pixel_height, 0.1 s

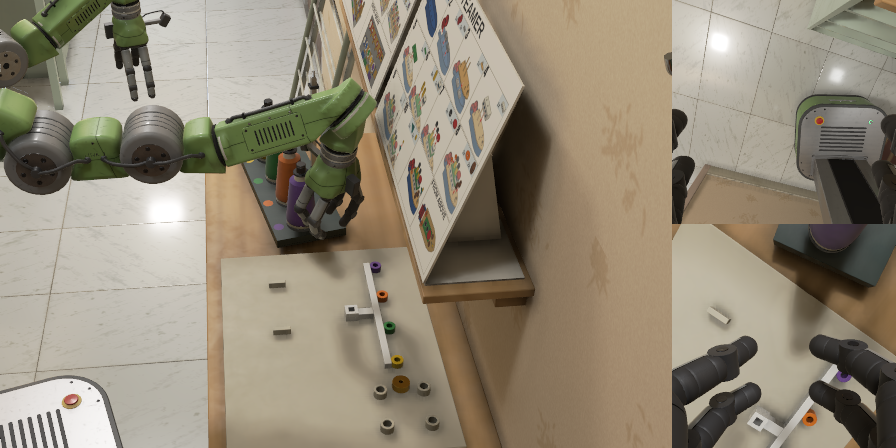R -3 1006 1307, -12 98 14, 74 -1 68, 34, tips 19 -25 147, 18 25 146, -18 26 146, -18 -25 146. L -423 1017 1822, 0 100 0, 38 0 -92, 126, tips 18 74 147, 18 -74 147, -18 -74 147, -18 74 147. Base. Camera 1144, 1 61 79, 100 -1 0

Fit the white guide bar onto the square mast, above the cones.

R333234130490469487500i500500500m500500500r500500500 L134076127500500500500 B500500500
